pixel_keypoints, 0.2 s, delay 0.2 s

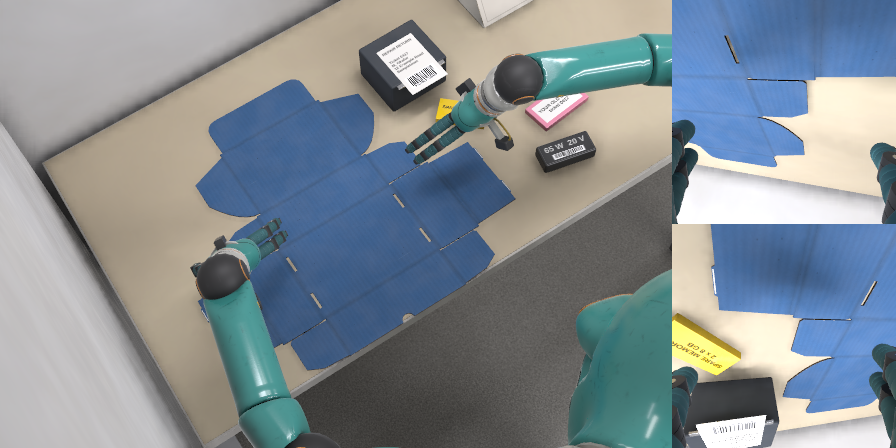R 187 -160 1689, -36 23 90, -71 56 -42, 126, tips 0 -75 146, 12 74 147, -12 74 147. L -158 41 1608, -1 -15 99, -90 43 6, 126, tips 0 75 145, 12 -74 147, -12 -74 147. Base. Camera 2315, -9 -47 -88

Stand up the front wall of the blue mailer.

R625340492616336493561408491 L395558500 B500500500
